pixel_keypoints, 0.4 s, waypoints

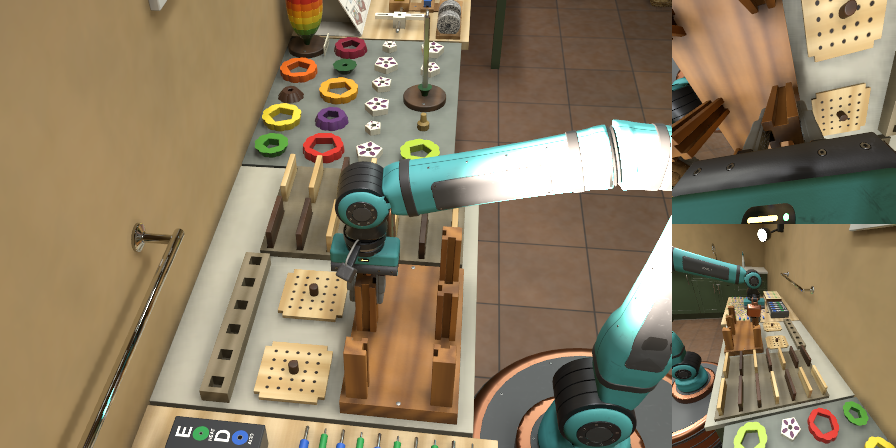R 53 122 1380, 5 75 66, -99 -7 14, 36. Camera 1928, -5 -75 -66

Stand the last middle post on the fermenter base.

R528532504535608505524606502
